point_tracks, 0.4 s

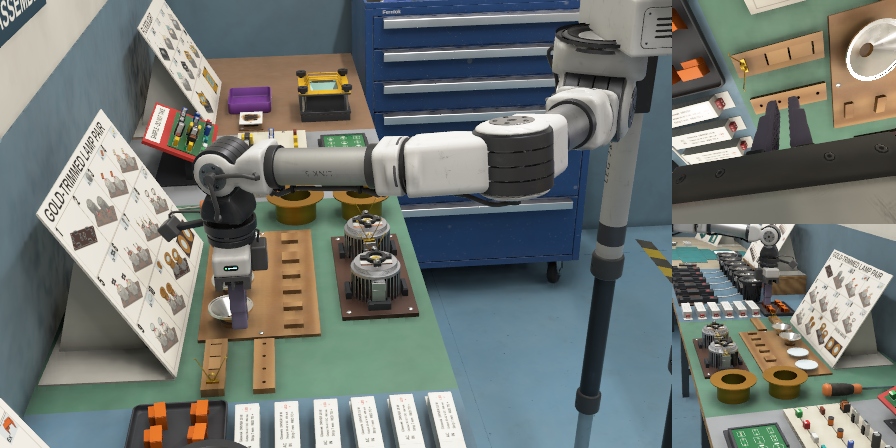R -133 127 1249, 4 90 44, -6 -44 90, 12. Base. Camera 741, -2 -90 -43
0: (230.9, 237.9, 1.196)
1: (238.6, 321.2, 1.235)
2: (239.4, 309.0, 1.263)
base: (0.000, 0.000, 0.000)

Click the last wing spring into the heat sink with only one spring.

0: (199.4, 266.4, 1.162)
1: (207.6, 351.4, 1.201)
2: (209.1, 338.2, 1.229)
